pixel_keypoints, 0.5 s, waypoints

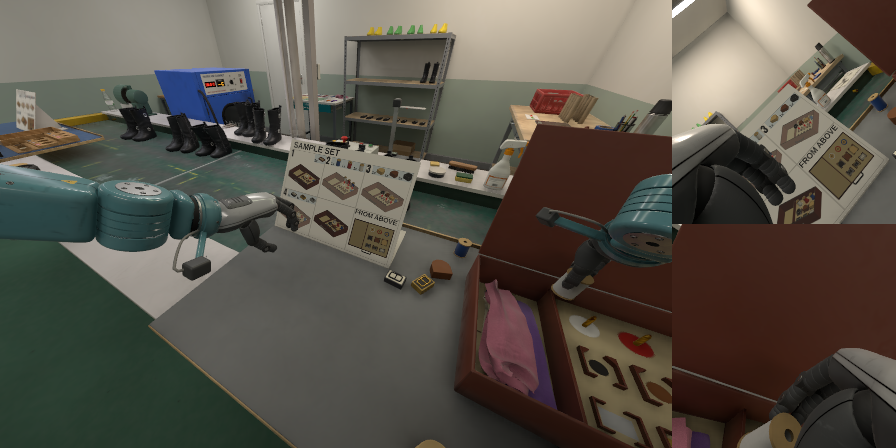R 433 98 407, 4 78 63, 83 -37 41, 26, tips 16 28 124, 22 68 125, 4 69 125. L -108 23 444, 28 53 80, -62 74 -27, 41, tips 15 -19 124, 21 -75 125, 4 -75 125. Base. Head 0 37. Camera 490, 0 -80 -60

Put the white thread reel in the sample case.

R841534499776608510786600486t501513497i499492498m500495499 L409459500435531502454501498t500499500i500501500m500500500 B500500500 E500500
